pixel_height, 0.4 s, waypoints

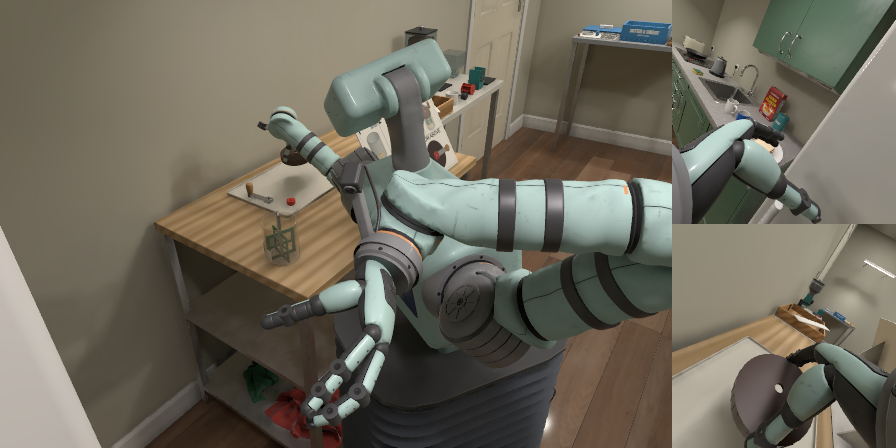R -152 667 1507, -16 95 28, 58 -13 80, 81, tips 13 -16 101, 18 93 103, 3 92 105. L -47 309 290, -88 27 -39, -42 -5 91, 81, tips 13 10 103, 18 -89 104, 3 -89 105. Base. Camera 779, -2 53 85, 100 4 0

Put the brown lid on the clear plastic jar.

R277152142513430483500t500510502i499490504m500493501 L292359471500500500500 B500500501
